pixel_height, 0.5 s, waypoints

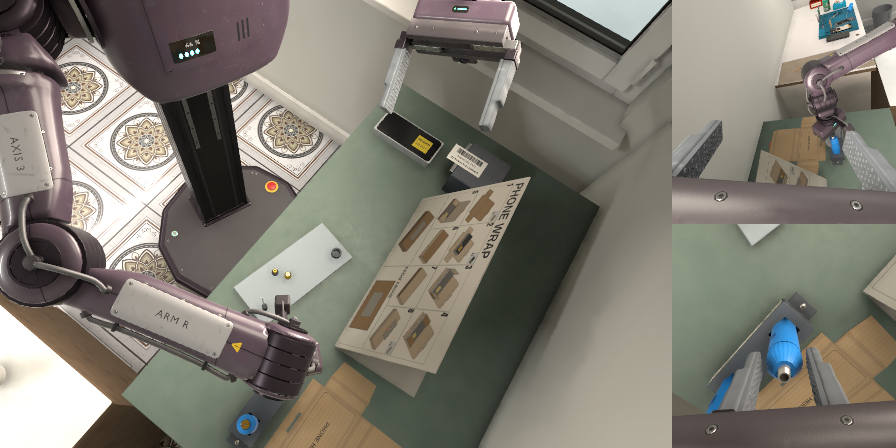R 0 859 89, 0 100 0, 98 0 20, 40. L 157 407 329, -28 42 -86, -79 41 45, 110. Base. Camera 974, 10 91 40, 99 -10 0

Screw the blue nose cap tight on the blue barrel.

R285369115500429500500 L434108567500500500500
